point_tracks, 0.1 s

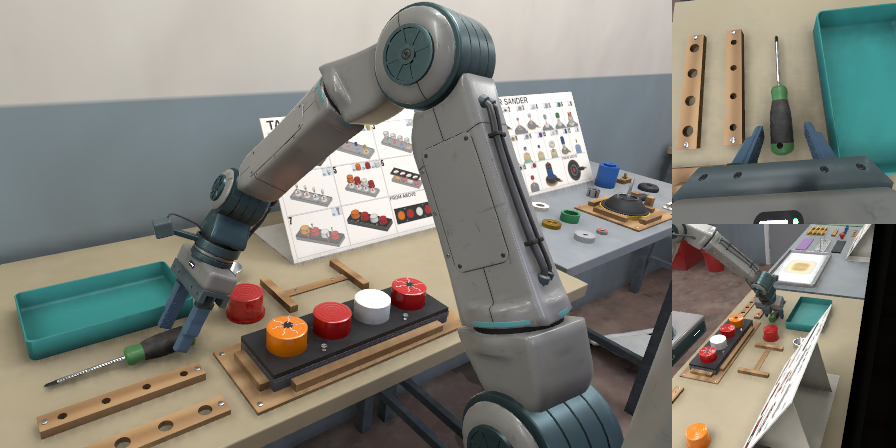R -239 160 765, -45 89 7, -58 -35 74, 57. Base. Camera 1351, 6 -92 -40
0: (209.2, 259.2, 0.756)
1: (183.4, 344.4, 0.736)
2: (165.4, 318.0, 0.793)
base: (0.000, 0.000, 0.000)

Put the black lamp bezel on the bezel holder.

0: (216.7, 233.7, 0.740)
1: (192.5, 320.5, 0.723)
2: (173.6, 295.2, 0.780)
